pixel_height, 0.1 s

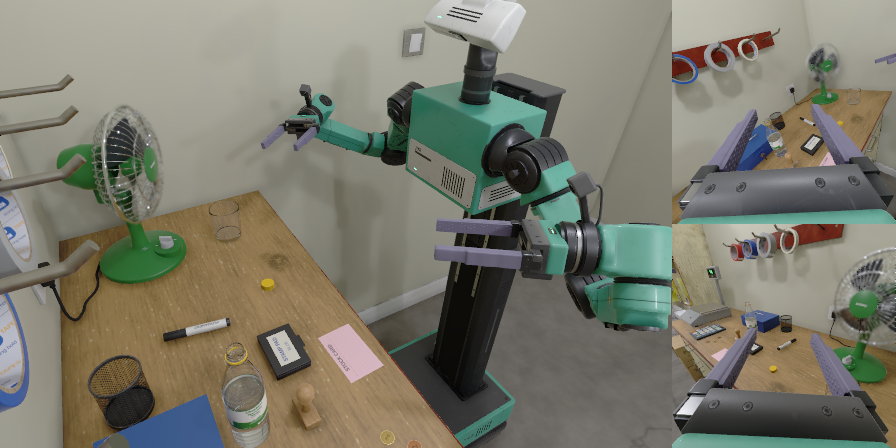R -134 428 963, -39 7 -92, -91 12 40, 80. L 143 335 453, -97 7 23, 24 20 95, 80. Camera 701, 0 57 82, 100 0 0

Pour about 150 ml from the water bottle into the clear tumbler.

R281151253 L442249347500500500500
